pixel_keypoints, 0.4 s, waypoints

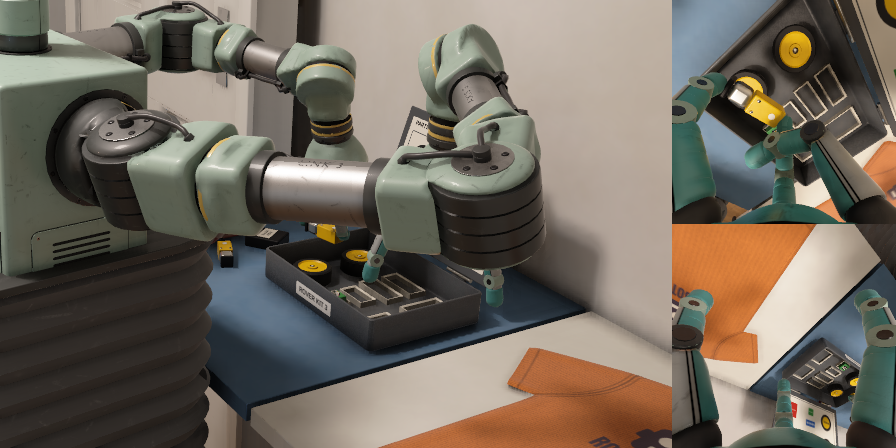R 120 52 1286, -6 93 37, -66 -31 68, 142, tips 0 -82 147, 71 41 147, -71 41 147. L 11 4 1659, 10 86 49, 89 -30 34, 56, tips 0 -28 102, 60 -34 147, -10 -5 147. Base. Camera 1494, 6 -93 -37

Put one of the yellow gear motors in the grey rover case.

R613419500i500500500 L553429482583532475542547485t500500499i491504501m507498498
